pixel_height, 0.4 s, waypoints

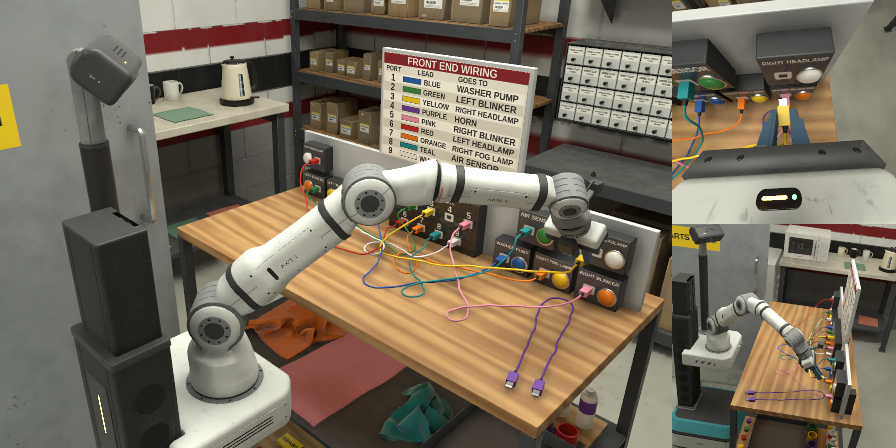R 527 600 1167, 42 79 44, 72 1 -70, 17. Base. Camera 748, 0 41 91, 100 0 0

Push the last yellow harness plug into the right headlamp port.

R587253140501500500483 B500500500
